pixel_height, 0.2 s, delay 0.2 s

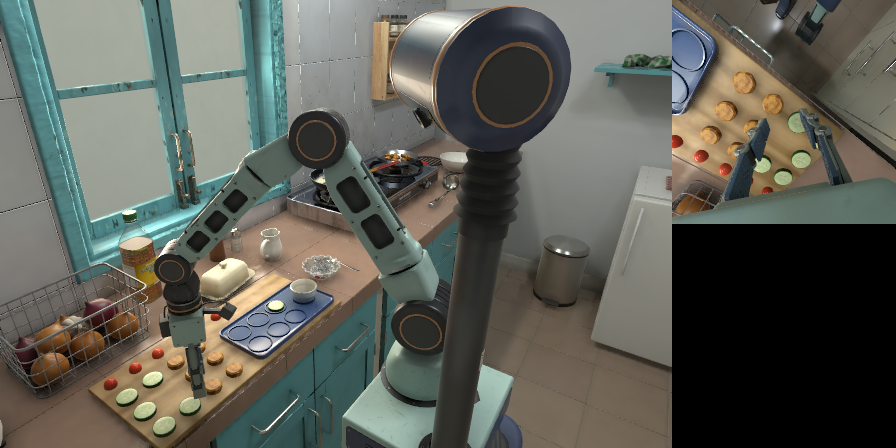R -290 682 703, 1 100 0, 31 0 -95, 55. Base. Camera 750, 0 42 91, 100 0 0

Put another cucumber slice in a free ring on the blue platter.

R189387066499500500500 B500500500
